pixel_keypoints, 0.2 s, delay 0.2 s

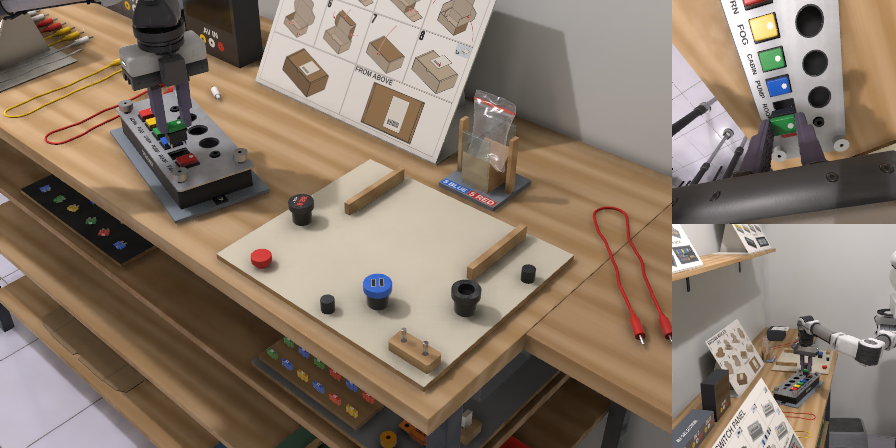R -237 -151 1269, 3 80 60, 87 -31 38, 26. Base. Camera 736, -4 -80 -60

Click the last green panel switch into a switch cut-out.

R328244506333359510346353502 B500500500
